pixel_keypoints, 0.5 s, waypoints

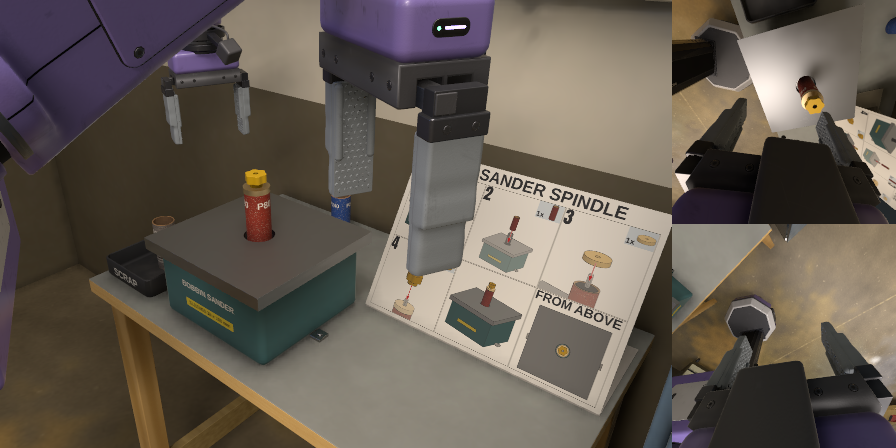R 30 -10 340, -1 89 46, 39 42 -82, 94. L -193 -146 899, 0 89 46, 90 -20 39, 94. Base. Camera 624, 1 -89 -46

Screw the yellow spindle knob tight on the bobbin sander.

R564149501 L363238498407349499334364498 B500500500
